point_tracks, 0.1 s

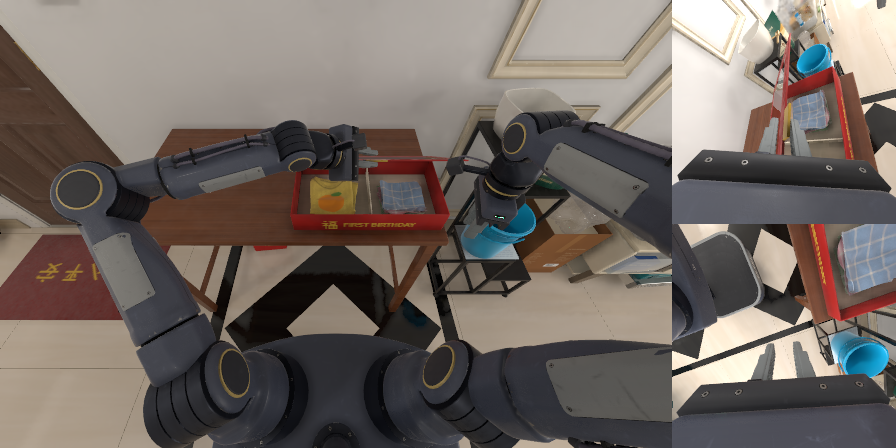R 289 5 540, 0 58 82, 26 -79 56, 26. L 85 -156 602, 72 -9 69, 0 99 12, 16. Base. Head 0 54. Camera 650, 0 -58 -81
0: (499.5, 186.6, 0.442)
1: (470.2, 234.1, 0.528)
2: (469.4, 217.3, 0.553)
10: (334.6, 152.3, 0.520)
11: (370.6, 165.4, 0.604)
12: (370.9, 150.0, 0.600)
base: (0.000, 0.000, 0.000)
head: (0.001, 0.948)

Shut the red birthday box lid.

0: (499.5, 186.5, 0.442)
1: (470.2, 234.1, 0.527)
2: (469.3, 217.3, 0.553)
10: (334.8, 166.9, 0.528)
11: (370.3, 175.7, 0.613)
12: (370.7, 160.5, 0.606)
head: (0.003, 0.948)
